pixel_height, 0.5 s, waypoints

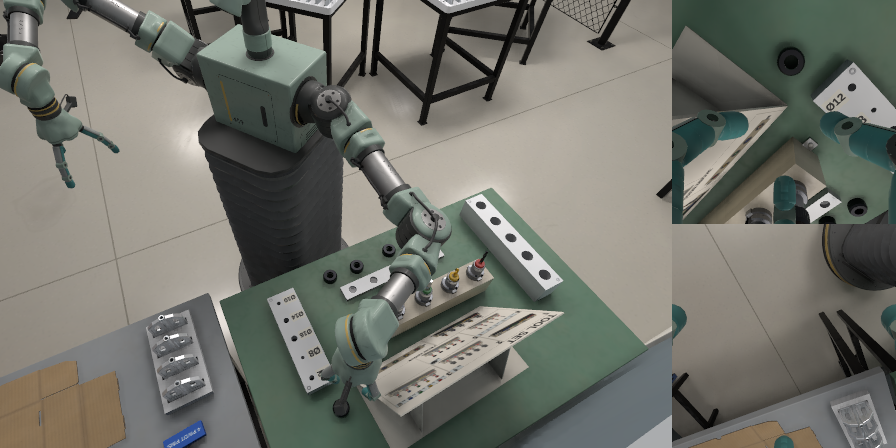R -656 726 740, 0 100 0, 87 0 -49, 142, tips 0 -82 147, 71 41 147, -71 41 147. L 44 858 233, -1 100 1, -99 -1 -16, 59, tips 0 38 147, 32 -19 147, -33 -18 147. Base. Camera 1044, 1 80 59, 100 -1 0

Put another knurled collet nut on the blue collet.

R081159318500500500500 L341401078499483498501t500500500i500500500m500500500 B500500500
